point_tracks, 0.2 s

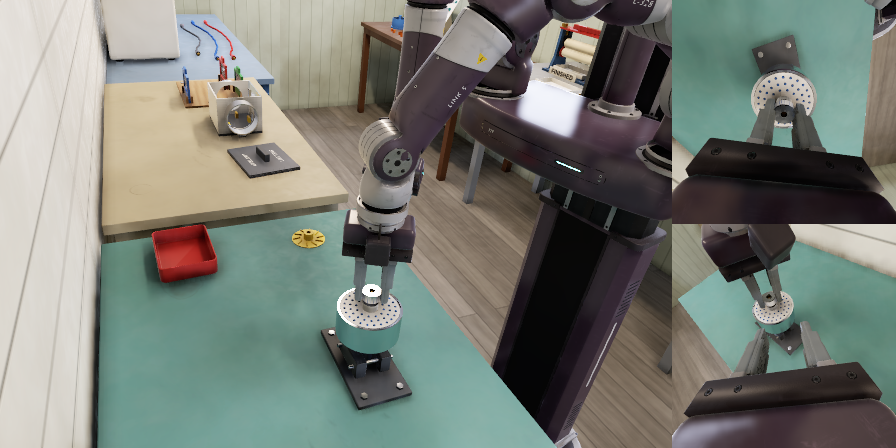R 69 -3 822, -30 88 -37, -94 -22 24, 46. L 53 98 742, -6 85 53, 99 10 -6, 27. Base. Camera 620, 6 -85 -52
0: (396.0, 160.0, 0.866)
1: (396.9, 225.5, 0.814)
2: (358.0, 216.6, 0.830)
10: (379.3, 220.5, 0.679)
11: (386.9, 291.1, 0.741)
12: (355.3, 287.5, 0.744)
base: (0.000, 0.000, 0.000)

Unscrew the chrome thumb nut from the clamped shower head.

0: (395.9, 160.0, 0.865)
1: (396.7, 225.6, 0.814)
2: (357.9, 216.7, 0.829)
10: (378.5, 220.4, 0.678)
11: (377.4, 288.2, 0.745)
12: (364.6, 291.0, 0.738)
